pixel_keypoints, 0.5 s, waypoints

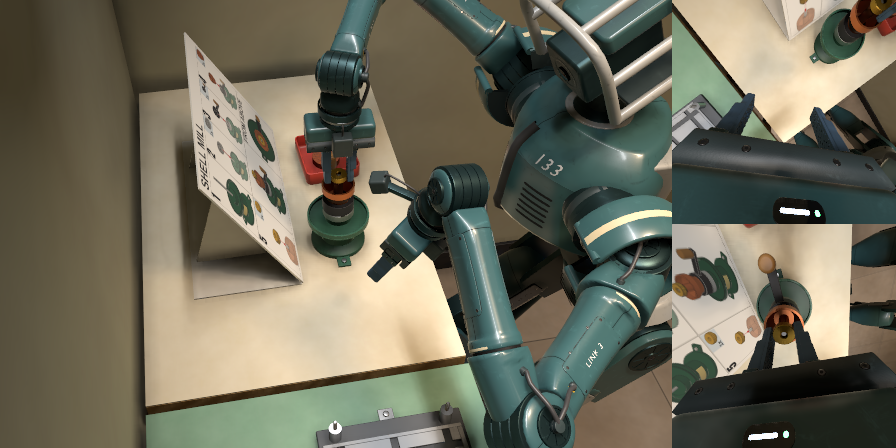R 4 -86 1314, -1 68 73, 99 -10 10, 28. L 85 46 1138, -33 43 84, 61 -58 53, 78. Base. Camera 1894, 0 -68 -73

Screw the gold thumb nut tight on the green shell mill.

R502342500487432495516416506 L590492501575515501537575500 B500500500
